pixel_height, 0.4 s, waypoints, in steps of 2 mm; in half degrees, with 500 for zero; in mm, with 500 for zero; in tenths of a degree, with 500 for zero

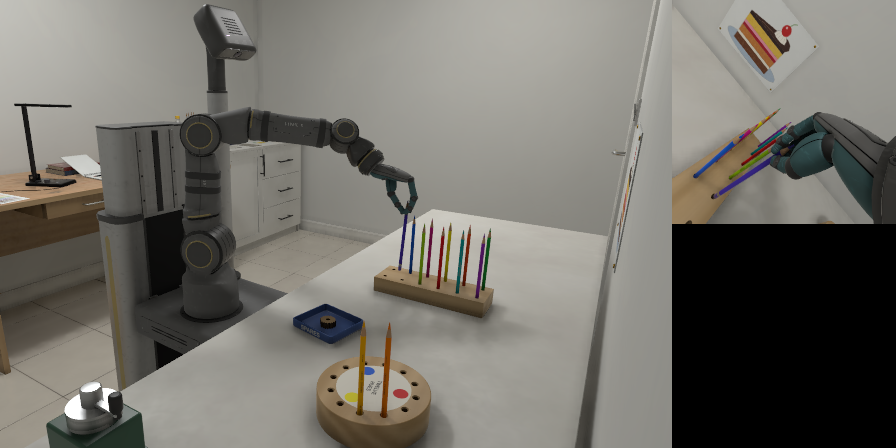R 163 265 1045, 23 97 -10, 89 -25 -38, 0, tips 13 33 103, 20 46 105, 5 43 105. Base. Camera 1252, 1 28 96, 100 -3 0

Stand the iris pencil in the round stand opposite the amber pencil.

R399217504485534476501t500503499i499498499m501500499 B500500500
